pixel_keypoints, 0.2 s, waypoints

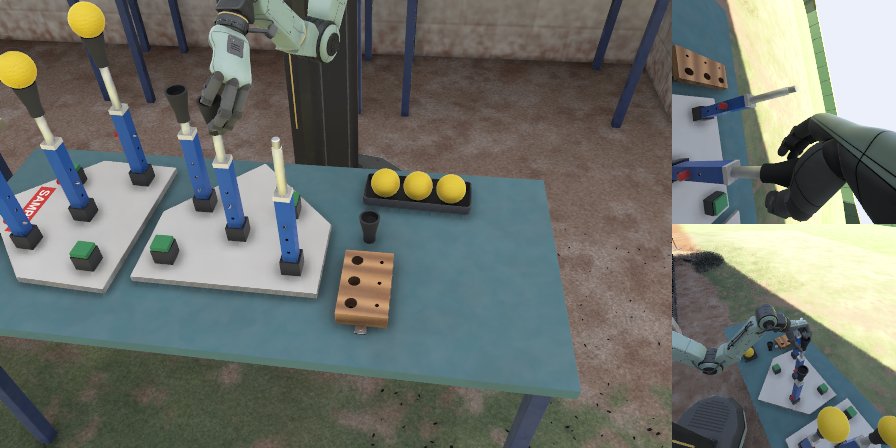R -242 -217 1125, -50 76 42, 35 62 -70, 56, tips 19 19 148, 31 93 150, 8 95 150, -13 49 78. Base. Camera 991, -3 -71 -71

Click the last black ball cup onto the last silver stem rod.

R404259500375324498383350502t500499500i500501500m499499500r500500502 B500500500
